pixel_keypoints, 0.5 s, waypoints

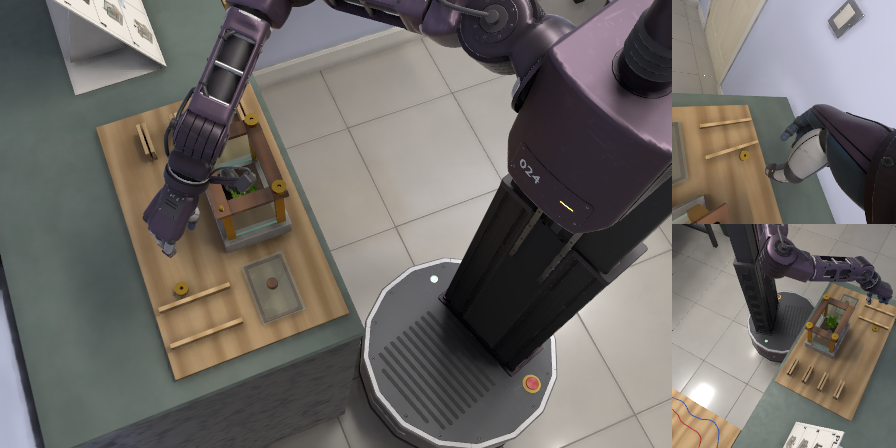R -239 22 1089, -8 34 94, -53 78 -33, 23, tips 12 14 104, 13 64 105, 5 37 63, -8 34 56, -18 32 50. Base. Camera 2066, 2 -42 -91

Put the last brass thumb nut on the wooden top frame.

R323539557346553551321578554t500500500i500500500m499500500r500499500l500500500 B500500500
